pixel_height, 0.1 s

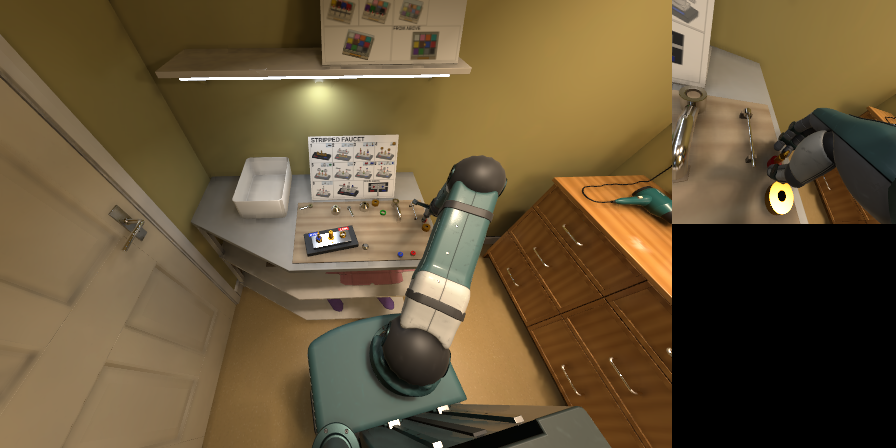R 408 780 660, -13 99 11, 63 0 78, 21, tips 15 29 125, 24 65 125, 7 65 125. Base. Head -12 52. Camera 821, 0 78 62, 100 0 0

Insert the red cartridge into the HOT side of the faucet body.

R425216041500500500499t500500500i500500500m500501500
